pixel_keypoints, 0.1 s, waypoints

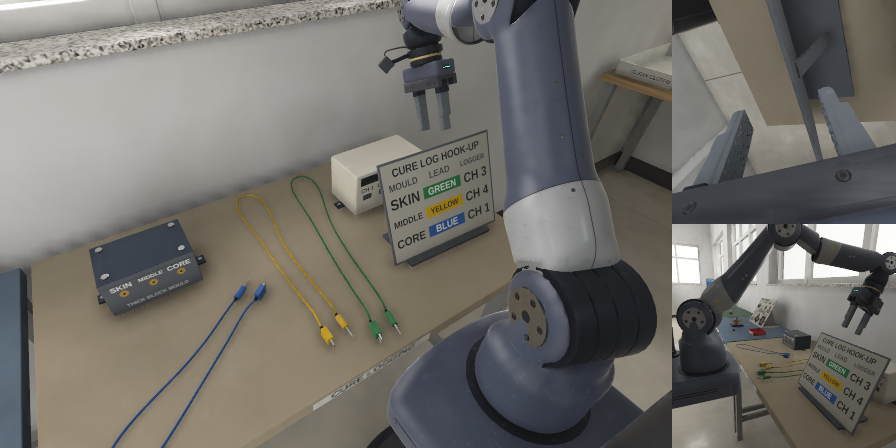R 208 -211 814, 21 93 31, -43 -19 88, 56. Base. Camera 645, -1 -75 -66

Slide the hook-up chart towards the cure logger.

R591300532605385551592384512 B500500500
